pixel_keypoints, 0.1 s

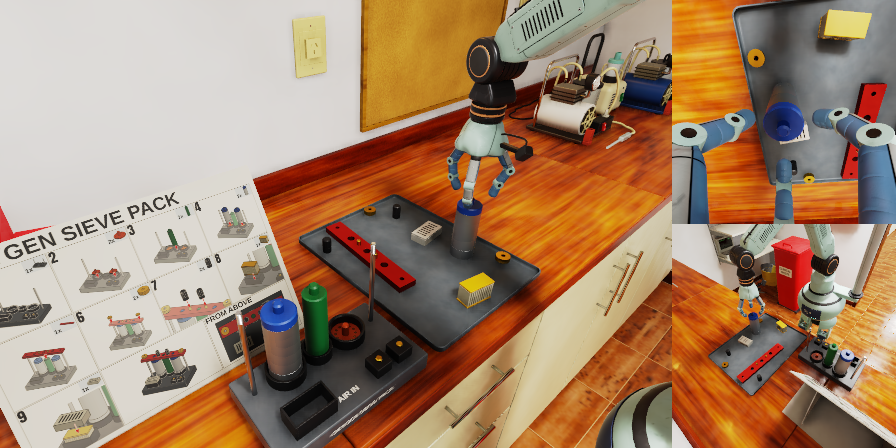R 272 -64 837, 2 83 56, -100 5 -3, 65, tips 0 -41 146, 35 20 147, -35 20 146. Base. Camera 570, -2 -83 -55

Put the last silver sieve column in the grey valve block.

R642382517655463516611467516t500500500i501500500m500500500 B500500500
